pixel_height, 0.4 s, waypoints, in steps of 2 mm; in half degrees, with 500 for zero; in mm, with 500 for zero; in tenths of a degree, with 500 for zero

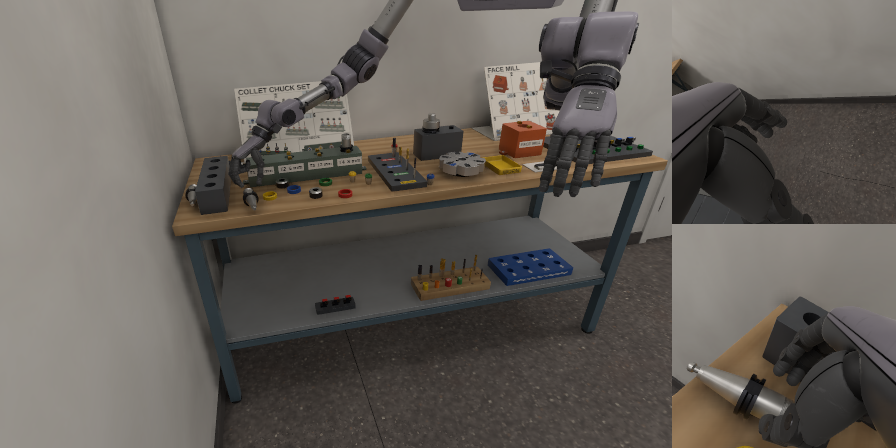R -287 472 1114, 6 96 -28, -93 -5 -37, 38, tips 15 20 124, 23 73 125, 5 73 125, -11 40 66, -27 37 60. L 358 272 616, 0 100 0, 57 0 82, 96, tips 15 12 123, 26 -105 124, 5 -106 125, -16 -106 122, -40 -102 103. Base. Camera 1357, -2 49 87, 100 5 0

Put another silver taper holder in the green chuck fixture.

R247187432490504496500t500501500i500499500m500499500r500500500l500500500 L557172543500500500500 B500500500
